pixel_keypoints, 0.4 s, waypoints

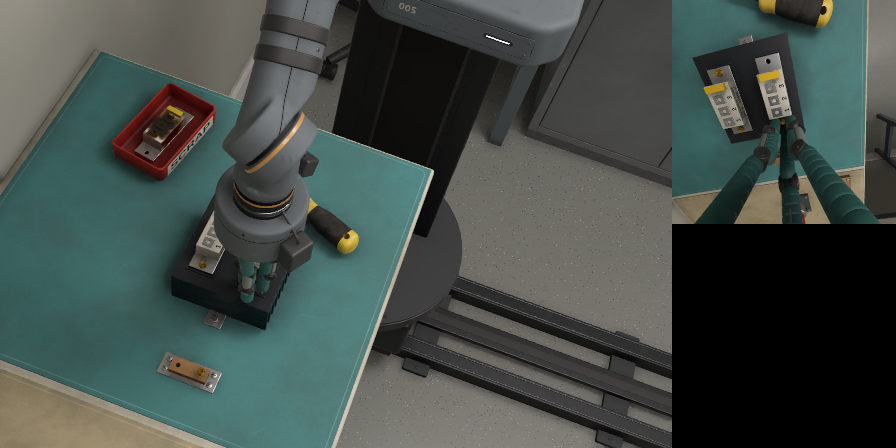R -104 74 1135, -14 53 84, 97 -8 21, 11. Base. Camera 1915, 14 -54 -83

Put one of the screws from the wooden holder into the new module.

R422512501396591499435586502 B500500500
